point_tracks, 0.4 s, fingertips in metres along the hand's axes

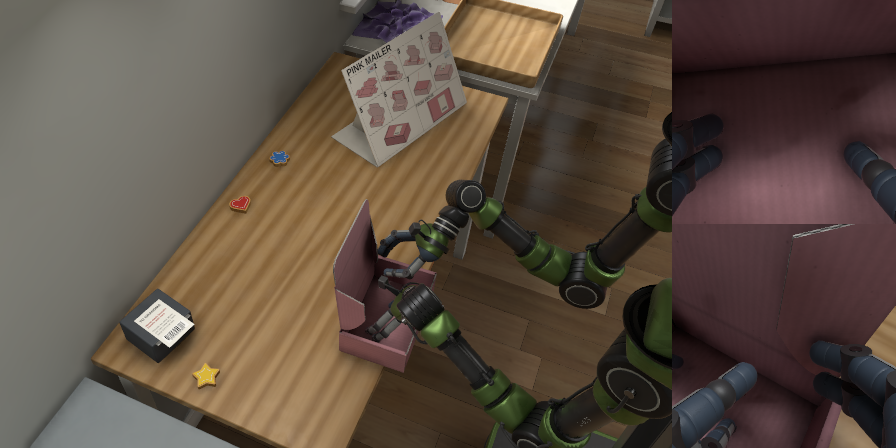R 120 87 1599, -82 41 40, -17 -84 51, 35, tips 0 -27 146, 12 25 147, -12 26 147. L 112 223 1616, -43 43 79, 52 -60 61, 80, tips 0 49 146, 12 -47 146, -12 -48 147. Base. Camera 2156, 0 -67 -75
0: (431.7, 239.9, 1.551)
1: (389.0, 270.7, 1.585)
2: (384.1, 250.0, 1.613)
3 thumb: (0.000, -0.027, 0.146)
4 index: (0.012, 0.025, 0.147)
5 middle: (-0.012, 0.026, 0.147)
10: (409.1, 300.2, 1.521)
11: (392.7, 303.5, 1.647)
12: (372.4, 332.4, 1.586)
13 thumb: (0.000, 0.049, 0.146)
14 index: (0.012, -0.047, 0.146)
15 middle: (-0.012, -0.048, 0.147)
base: (0.000, 0.000, 0.000)

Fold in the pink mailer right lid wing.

0: (422.5, 240.5, 1.549)
1: (380.4, 271.7, 1.584)
2: (375.8, 252.0, 1.612)
4 index: (0.012, 0.020, 0.146)
10: (407.8, 303.9, 1.528)
11: (392.5, 306.2, 1.654)
12: (371.9, 335.6, 1.595)
13 thumb: (0.000, 0.051, 0.146)
14 index: (0.012, -0.047, 0.147)
15 middle: (-0.012, -0.044, 0.148)
